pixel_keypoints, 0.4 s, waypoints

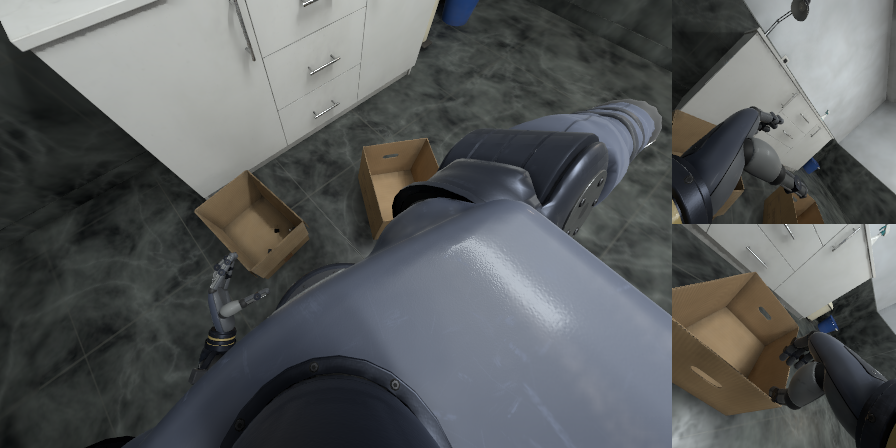R 403 -73 840, 15 12 98, -27 -95 16, 44, tips 15 17 124, 21 77 126, 4 76 125, -13 77 121, -27 79 109. L -211 122 538, 70 -69 18, 70 71 -2, 96, tips 15 12 123, 21 -106 124, 4 -106 125, -13 -107 122, -28 -104 102. Camera 1096, 0 -36 -93

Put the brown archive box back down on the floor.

R619455477609477481605458480t500500500i501500500m500500500r500500500l500500500 L371631498
